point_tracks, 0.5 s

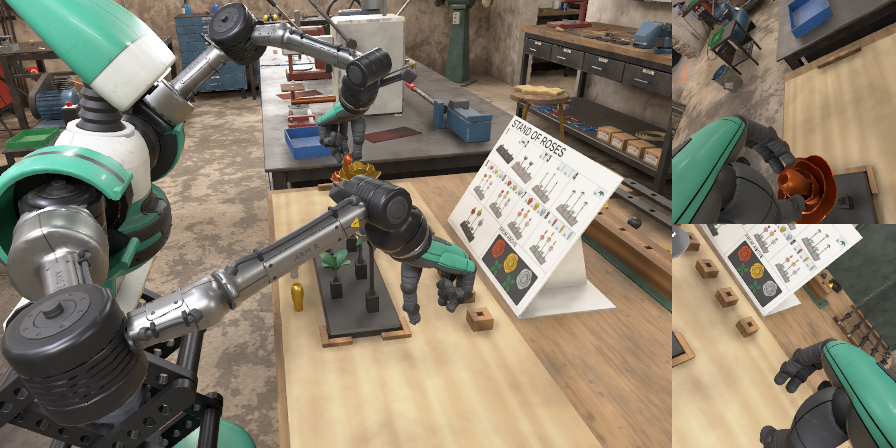R 134 116 737, 5 90 44, 84 -27 47, 43, tips 15 18 125, 24 76 126, 6 76 125, -10 41 66, -21 39 60. L 25 -133 1077, 5 90 44, 51 36 -78, 30, tips 15 -24 124, 24 -69 125, 7 -69 125, -10 -41 66, -22 -39 59. Base. Camera 598, -4 -90 -44
0: (433.9, 229.5, 0.684)
1: (413.3, 314.2, 0.722)
2: (447.6, 298.4, 0.752)
3: (0.015, 0.018, 0.125)
4: (0.024, 0.076, 0.126)
5: (0.006, 0.076, 0.125)
6: (-0.010, 0.041, 0.066)
7: (-0.021, 0.039, 0.060)
10: (345.2, 98.7, 1.024)
11: (354.0, 160.8, 1.058)
12: (341.1, 154.5, 1.097)
13: (0.015, -0.024, 0.124)
14: (0.024, -0.069, 0.125)
15: (0.007, -0.069, 0.125)
16: (-0.010, -0.041, 0.066)
17: (-0.022, -0.039, 0.059)
base: (0.000, 0.000, 0.000)

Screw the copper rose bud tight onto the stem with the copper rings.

0: (434.0, 229.7, 0.684)
1: (413.4, 314.4, 0.722)
2: (447.5, 298.6, 0.752)
3: (0.015, 0.017, 0.125)
4: (0.024, 0.075, 0.126)
10: (345.3, 98.5, 1.025)
11: (351.6, 159.7, 1.064)
12: (343.4, 155.1, 1.092)
13: (0.015, -0.032, 0.124)
14: (0.024, -0.061, 0.125)
15: (0.007, -0.062, 0.125)
16: (-0.010, -0.041, 0.065)
17: (-0.021, -0.039, 0.059)
